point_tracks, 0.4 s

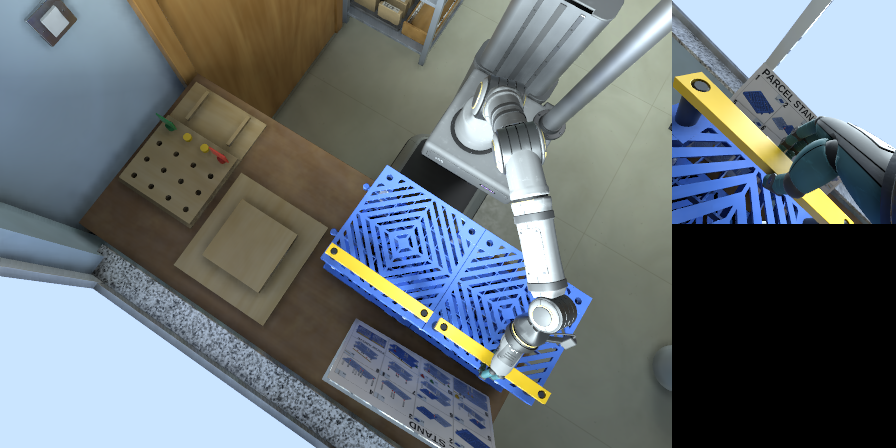R 341 298 939, 0 25 97, -58 79 -21, 27, tips 12 19 105, 18 58 105, 4 59 105. Base. Camera 1264, -1 -22 -98
0: (513.5, 363.1, 0.823)
1: (496.8, 350.6, 0.944)
2: (485.9, 368.9, 0.934)
3: (0.012, 0.019, 0.105)
4: (0.018, 0.058, 0.105)
5: (0.004, 0.059, 0.105)
base: (0.000, 0.000, 0.000)

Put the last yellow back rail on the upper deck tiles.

0: (519.3, 364.7, 0.796)
1: (503.5, 348.0, 0.919)
2: (488.0, 374.0, 0.905)
3: (0.012, 0.010, 0.105)
4: (0.018, 0.068, 0.105)
5: (0.004, 0.068, 0.105)
